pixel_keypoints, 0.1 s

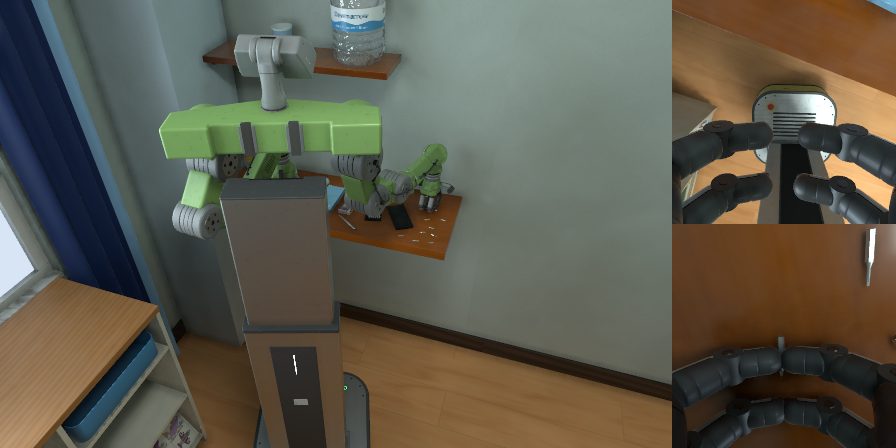R 376 -58 1974, 5 79 61, -53 54 -66, 0, tips 18 -8 130, 18 6 130, -18 6 130, -18 -6 130. L -182 -100 1798, 5 79 61, 100 -2 -5, 14, tips 18 15 131, 18 -14 130, -18 -14 130, -18 14 130. Base. Camera 2093, -4 -79 -61

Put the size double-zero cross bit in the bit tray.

R594440501593475500591479500t500505498i500494497m500493497r500506497 L446416500456457500444458500t500500499i500500500m500500500r500500500 B500500500
